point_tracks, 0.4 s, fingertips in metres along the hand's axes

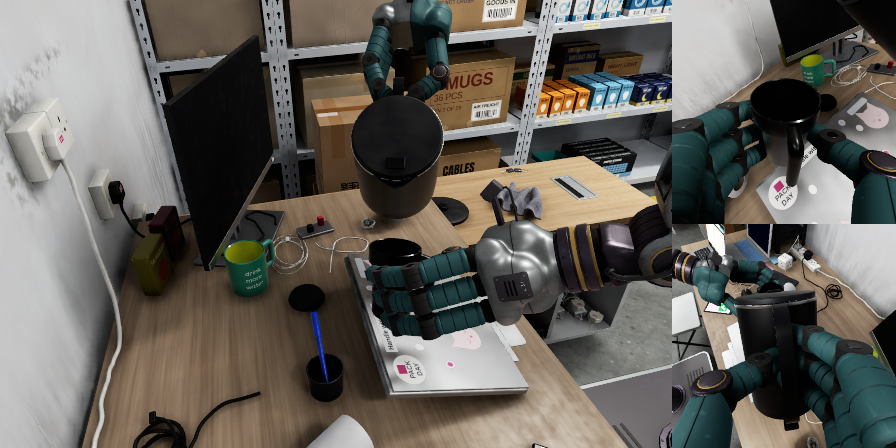R 116 -219 843, -17 95 -25, -96 -11 24, 0, tips 0 -11 229, 37 7 234, 0 11 234, -37 1 231. L 98 95 713, -83 20 52, 47 -27 84, 57, tips 0 45 231, 37 -40 234, 0 -41 234, -37 -38 234. Camera 682, -4 -83 -55
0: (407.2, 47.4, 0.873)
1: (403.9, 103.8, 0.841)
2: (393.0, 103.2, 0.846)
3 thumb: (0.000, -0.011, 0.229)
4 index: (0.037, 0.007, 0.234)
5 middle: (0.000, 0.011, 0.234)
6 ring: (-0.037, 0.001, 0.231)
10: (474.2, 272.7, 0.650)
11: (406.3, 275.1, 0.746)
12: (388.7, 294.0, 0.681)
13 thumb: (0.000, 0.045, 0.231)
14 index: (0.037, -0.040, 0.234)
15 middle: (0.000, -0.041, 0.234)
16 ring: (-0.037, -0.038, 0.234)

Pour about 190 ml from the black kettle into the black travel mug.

0: (409.2, 38.5, 0.809)
1: (406.0, 104.6, 0.796)
2: (394.5, 103.8, 0.800)
3 thumb: (0.000, 0.018, 0.212)
4 index: (0.037, -0.008, 0.226)
5 middle: (0.000, -0.009, 0.226)
6 ring: (-0.037, -0.009, 0.226)
10: (474.5, 271.6, 0.650)
11: (404.6, 277.4, 0.738)
12: (390.7, 291.8, 0.685)
13 thumb: (0.000, 0.007, 0.217)
14 index: (0.037, -0.023, 0.229)
15 middle: (0.000, -0.020, 0.228)
16 ring: (-0.037, -0.019, 0.228)
